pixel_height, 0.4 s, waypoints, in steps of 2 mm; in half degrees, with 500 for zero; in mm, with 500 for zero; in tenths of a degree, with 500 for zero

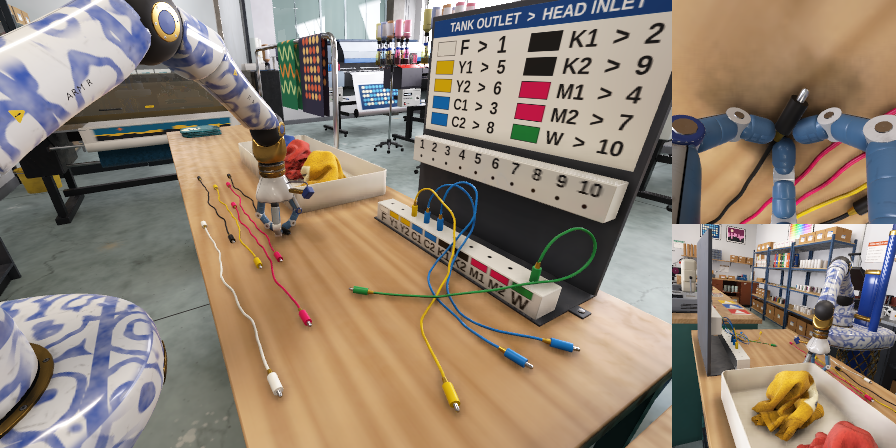R -152 371 728, 0 100 1, -79 1 -61, 11, tips 0 -16 132, 14 8 132, -7 4 132. Base. Camera 1190, -1 44 90, 100 3 0

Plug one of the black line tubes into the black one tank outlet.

R278231409500500500497t500500500i501500500m506497500 B500500500
